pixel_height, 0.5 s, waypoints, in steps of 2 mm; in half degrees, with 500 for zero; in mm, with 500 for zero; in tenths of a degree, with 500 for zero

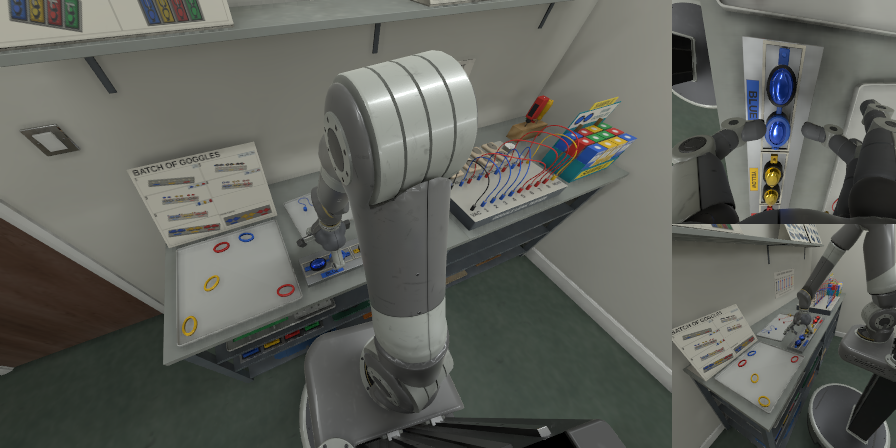R -25 703 434, -4 100 6, -44 -7 90, 43, tips 0 -34 158, 30 105 171, 0 32 161, -30 105 171. Base. Camera 1593, 0 78 62, 100 0 0

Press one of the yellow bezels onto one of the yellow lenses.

R270261447494460507501t500499500i500519486m500500499r500520486 B500500500
